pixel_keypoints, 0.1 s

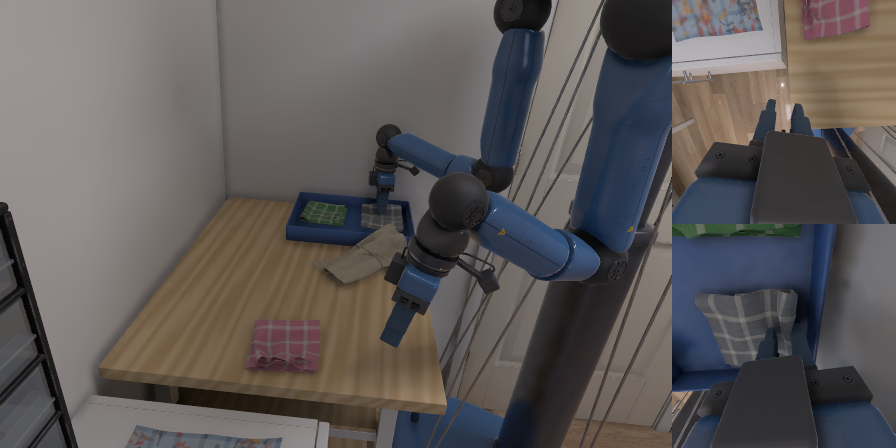R 139 -51 1373, -6 89 46, -5 -46 89, 22. L 88 160 668, -32 85 42, 32 -32 89, 24. Base. Camera 583, 6 -90 -44

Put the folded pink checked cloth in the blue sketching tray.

R548415496544474497543465497 B500500500
